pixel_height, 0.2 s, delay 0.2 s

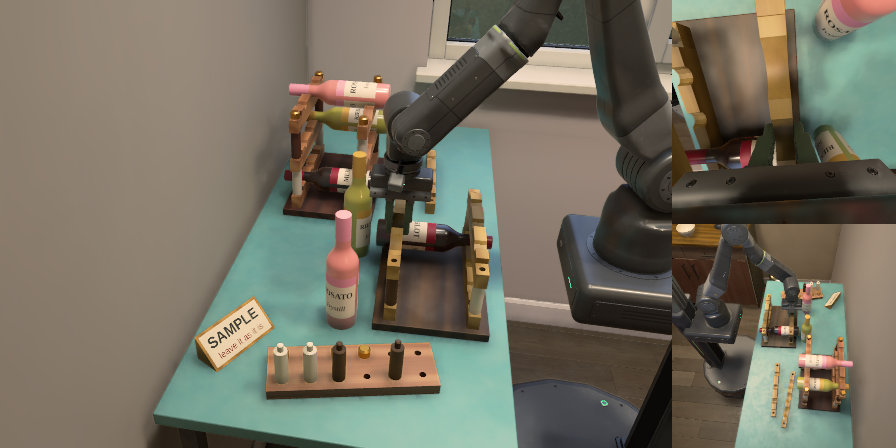R 126 626 936, 0 100 0, -99 0 14, 22. Base. Camera 757, 1 55 83, 100 -1 0

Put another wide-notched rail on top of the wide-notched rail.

R397226130500500500514 B500500500
